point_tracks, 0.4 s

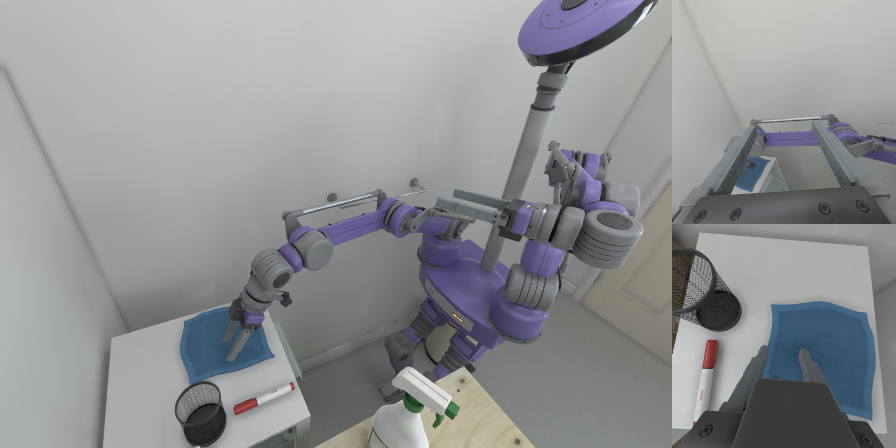R -253 291 743, -49 81 31, -42 -54 73, 44. L 227 -50 609, -77 -31 55, 63 -25 74, 80. Camera 733, 7 -82 -56
0: (249.1, 308.6, 0.705)
1: (231.2, 356.7, 0.719)
2: (226.5, 334.6, 0.766)
10: (519.0, 215.3, 0.542)
11: (459.8, 192.7, 0.646)
12: (441.7, 202.4, 0.572)

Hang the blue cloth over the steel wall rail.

0: (249.9, 315.4, 0.718)
1: (232.3, 362.5, 0.732)
2: (227.6, 340.4, 0.779)
